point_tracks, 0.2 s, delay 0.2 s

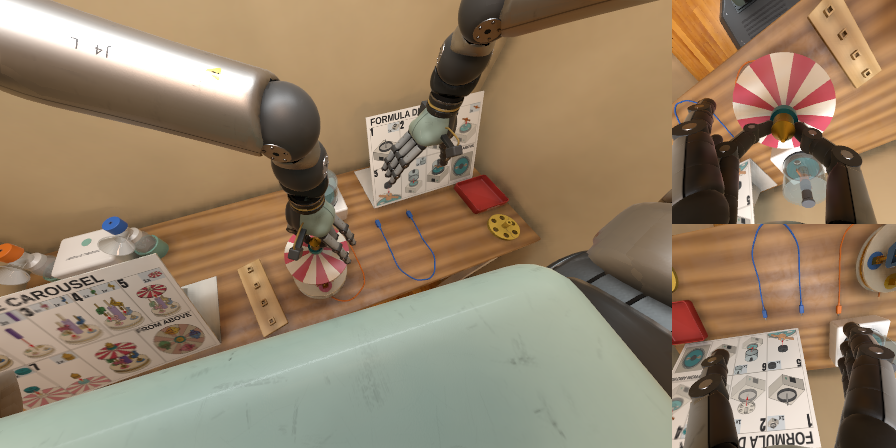R 200 -143 552, 0 52 86, -96 23 -14, 126, tips 0 -75 145, 23 74 147, 0 74 147, -23 74 147. L -47 38 505, 0 52 85, -96 -24 15, 17, tips 0 18 144, 23 -82 144, 0 -17 146, -23 -81 143. Base. Camera 667, 0 -51 -86
0: (434.9, 120.9, 0.449)
1: (442.8, 159.4, 0.562)
2: (388.7, 170.9, 0.542)
3: (0.000, -0.075, 0.145)
4: (0.023, 0.074, 0.147)
5: (0.000, 0.074, 0.147)
6: (-0.023, 0.074, 0.147)
10: (308.3, 209.4, 0.402)
11: (306.2, 237.8, 0.508)
12: (321.8, 242.0, 0.502)
13: (0.000, 0.018, 0.144)
14: (0.023, -0.082, 0.144)
15: (0.000, -0.017, 0.146)
16: (-0.023, -0.081, 0.143)
base: (0.000, 0.000, 0.000)

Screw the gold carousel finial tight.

0: (434.8, 121.0, 0.449)
1: (442.8, 159.4, 0.562)
2: (388.7, 171.0, 0.542)
10: (308.1, 209.1, 0.401)
11: (311.1, 236.2, 0.508)
12: (316.1, 243.8, 0.498)
13: (0.000, -0.010, 0.130)
14: (0.023, -0.080, 0.145)
15: (0.000, 0.024, 0.121)
16: (-0.023, -0.077, 0.145)
